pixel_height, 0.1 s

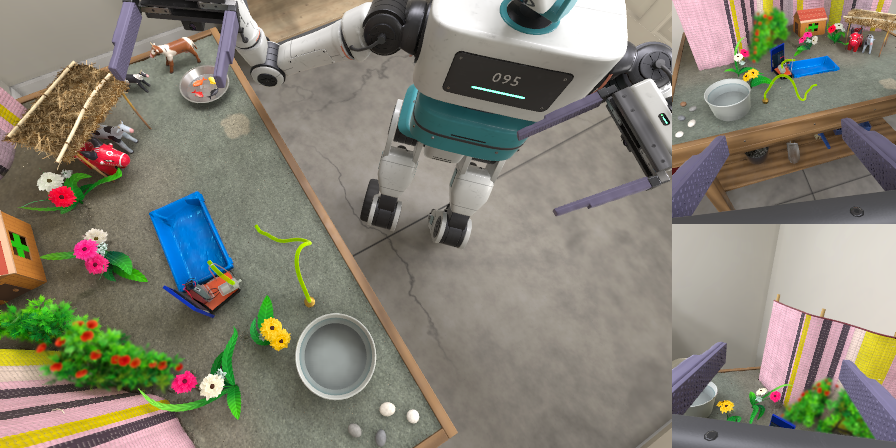R -231 365 378, -3 7 -100, -100 -6 3, 128. L 338 474 287, -84 50 -19, -28 -11 95, 128. Camera 782, 1 93 38, 100 -1 0

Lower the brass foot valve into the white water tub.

R175082397 L536176287
